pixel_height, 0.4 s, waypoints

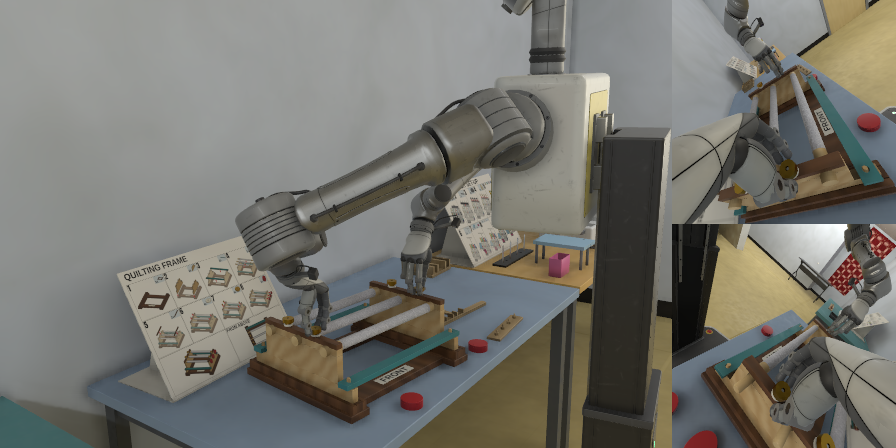R 207 561 1677, -1 100 2, -44 1 -90, 30, tips 15 27 134, 26 74 135, 7 75 135, -11 43 71. L -65 558 1406, 0 100 -2, -51 -2 -86, 31, tips 15 -27 134, 26 -74 135, 7 -75 135, -11 -44 71. Base. Camera 739, -1 22 98, 100 3 0

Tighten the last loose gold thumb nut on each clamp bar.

R418285181498408499501t500500500r500500499 L314325181502404501501t500500500i500500500m500500500r500500499 B500500500
